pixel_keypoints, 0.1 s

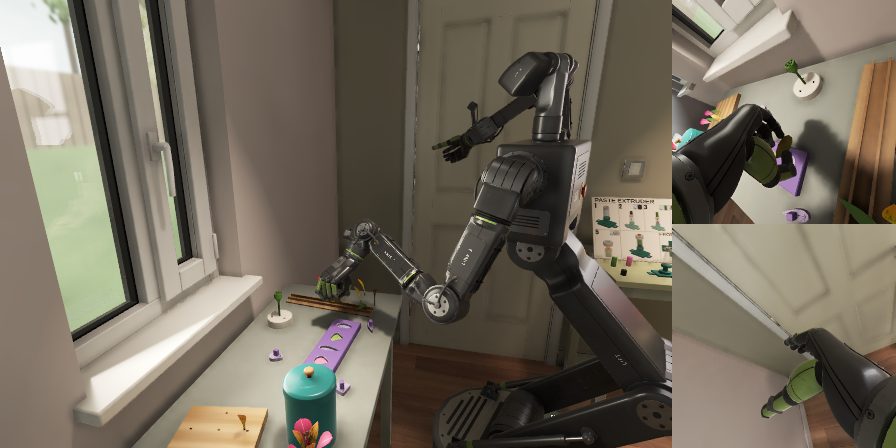R 409 -288 1428, -79 23 57, 59 3 81, 96, tips 15 -12 123, 21 106 124, 4 106 125, -13 107 122, -28 104 102. L -5 224 1067, 3 97 22, 92 -11 38, 11, tips 17 -28 107, 17 -64 109, 6 -43 69, -10 -41 61, -21 -39 56. Base. Camera 577, -2 -96 -27

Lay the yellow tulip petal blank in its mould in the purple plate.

R633373500 L501567483506623483500626483t500499499i500504499m500500500r500501501l500500500 B500500500
